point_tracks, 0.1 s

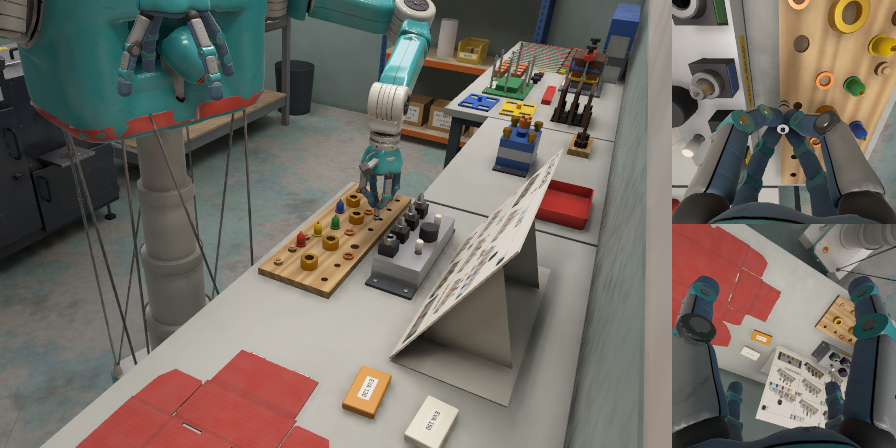R -192 -182 676, -6 86 50, 68 -33 65, 126, tips 0 -73 123, 72 0 123, 0 72 123, -72 0 123. L 88 -47 1150, -6 87 50, -95 11 -30, 7, tips 0 9 123, 10 0 123, 0 -11 124, -10 0 123. Base. Camera 1434, 6 -86 -50
0: (169.9, -31.0, 0.616)
1: (123.8, 85.7, 0.629)
2: (226.8, 66.9, 0.724)
3: (0.000, -0.073, 0.123)
4: (0.072, 0.000, 0.123)
5: (0.000, 0.072, 0.123)
6: (-0.072, 0.000, 0.123)
10: (382.6, 147.2, 1.090)
11: (370.9, 201.3, 1.145)
12: (382.9, 200.0, 1.154)
13: (0.000, 0.009, 0.123)
14: (0.010, 0.000, 0.123)
15: (0.000, -0.011, 0.124)
16: (-0.010, 0.000, 0.123)
base: (0.000, 0.000, 0.000)

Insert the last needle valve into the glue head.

0: (169.9, -30.9, 0.616)
1: (123.8, 85.9, 0.628)
2: (226.9, 66.9, 0.724)
10: (389.4, 143.5, 1.040)
11: (378.4, 200.1, 1.097)
12: (387.6, 199.1, 1.103)
13: (0.000, -0.001, 0.118)
14: (-0.003, 0.000, 0.116)
15: (0.000, 0.005, 0.115)
16: (0.003, 0.000, 0.115)
